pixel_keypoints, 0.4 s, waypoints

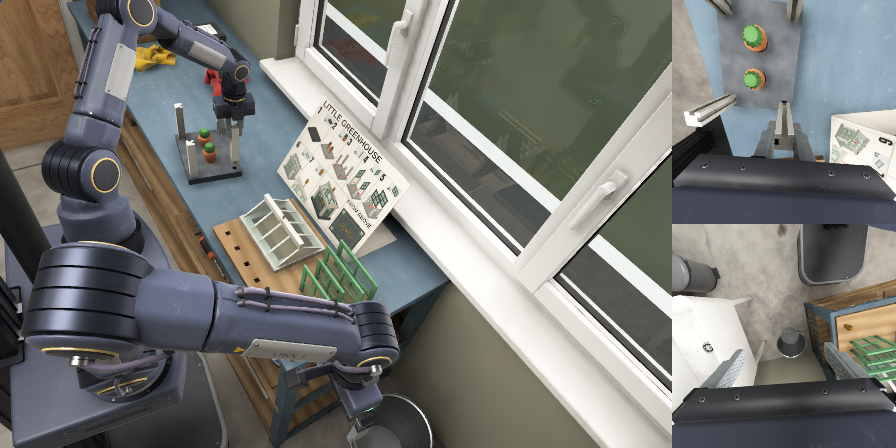R 4 282 741, -16 64 75, -42 -74 53, 110. L -306 -276 1378, -17 63 76, 91 -20 37, 22. Base. Camera 1845, 16 -63 -76

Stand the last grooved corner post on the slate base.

R515714500 L398318506403365505393367508 B500500500
